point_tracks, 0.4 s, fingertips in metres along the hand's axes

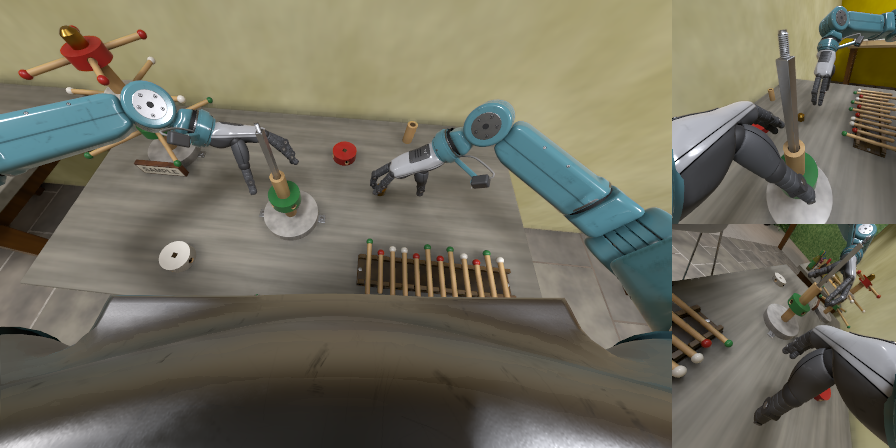R 152 -82 551, 0 42 91, -100 -8 4, 94, tips 15 -8 124, 21 100 126, 4 102 125. L -138 -111 495, 40 70 59, -71 64 -29, 96, tips 15 10 124, 21 -104 125, 4 -105 126. Base. Head 0 65. Camera 599, 0 -42 -91
0: (412.1, 155.6, 0.443)
1: (420.2, 191.3, 0.549)
2: (373.7, 187.8, 0.553)
3 thumb: (0.015, -0.008, 0.124)
4 index: (0.021, 0.100, 0.126)
5 middle: (0.004, 0.102, 0.125)
10: (236.6, 119.7, 0.423)
11: (250.8, 188.4, 0.478)
12: (292.3, 158.0, 0.511)
13 thumb: (0.015, 0.010, 0.124)
14 index: (0.021, -0.104, 0.125)
15 middle: (0.004, -0.105, 0.126)
base: (0.000, 0.000, 0.000)
head: (0.006, 1.140)

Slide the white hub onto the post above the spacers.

0: (412.0, 155.6, 0.443)
1: (420.2, 191.4, 0.549)
2: (373.5, 187.8, 0.553)
3 thumb: (0.015, -0.008, 0.125)
4 index: (0.021, 0.102, 0.125)
10: (205.7, 110.6, 0.412)
11: (223.9, 182.1, 0.466)
12: (268.1, 151.3, 0.500)
13 thumb: (0.016, 0.010, 0.123)
